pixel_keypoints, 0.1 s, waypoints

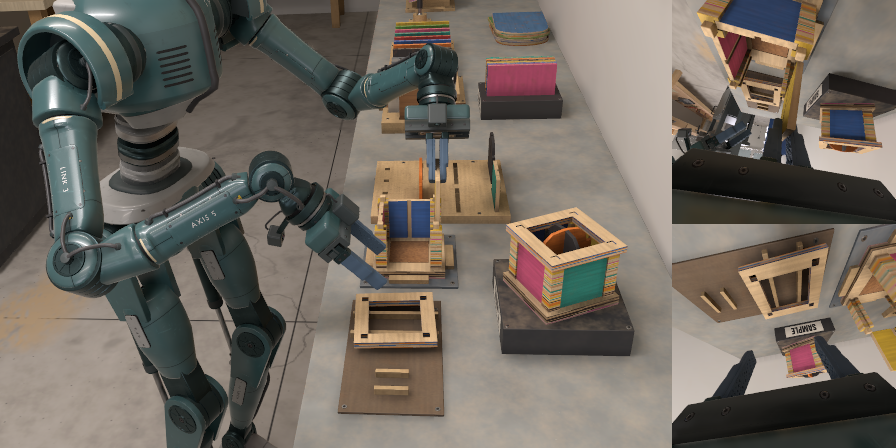R 61 58 1126, 73 60 33, 4 -52 86, 82. L 174 -84 1286, -2 97 -24, 99 0 -12, 7. Base. Camera 758, -6 -86 -51

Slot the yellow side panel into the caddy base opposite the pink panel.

R480483500539585500539528500 L599334504606432504594432503 B500500500
